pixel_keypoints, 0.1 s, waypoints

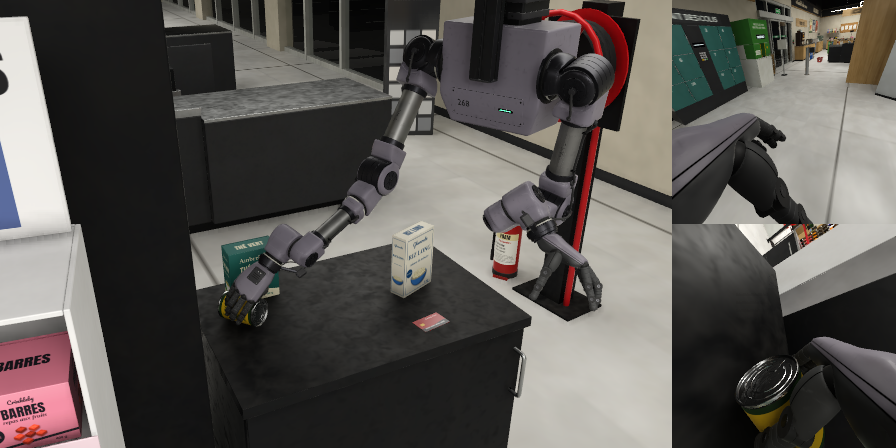R -245 233 1646, -43 72 54, -41 38 -83, 66, tips 18 -4 124, 23 77 129, 5 77 129, -13 76 127, -32 64 111. L 472 156 1289, -16 99 -5, -94 -14 31, 96, tips 15 12 123, 26 -105 124, 5 -106 125, -16 -106 122, -40 -102 103. Base. Camera 940, -1 -91 -42

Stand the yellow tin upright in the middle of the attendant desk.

R426562500423607493408625501t495517500i499490499m500491499r500497500l502489498 L733526500 B500500500
